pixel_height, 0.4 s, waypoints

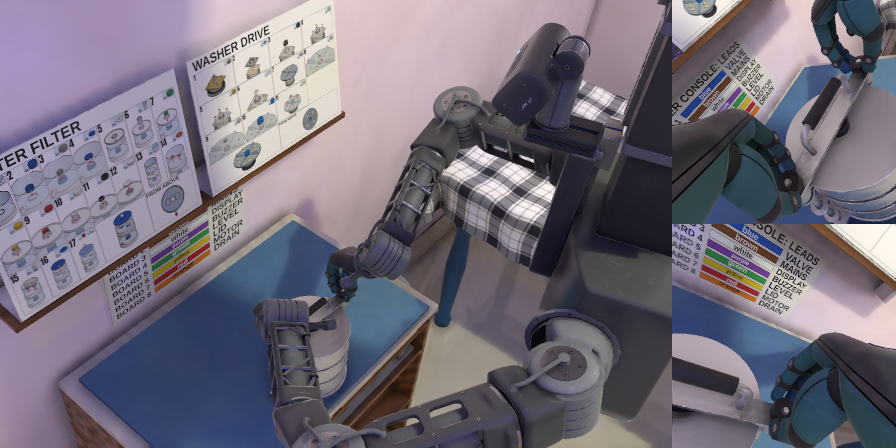R 91 1194 1067, 0 100 0, -51 0 86, 18, tips 13 29 124, 24 60 125, 7 65 126, -11 43 56. L -34 1193 926, 0 100 0, 28 0 -96, 18, tips 17 -31 124, 24 -66 126, 6 -63 125, -10 -43 56. Base. Camera 1390, 5 68 73, 100 -7 0

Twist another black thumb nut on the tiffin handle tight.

R341290197501521500486t502521493i498492497m499486494r500500500 L276342197500522500485t497480493i498513496m500508497r500500500 B500500500
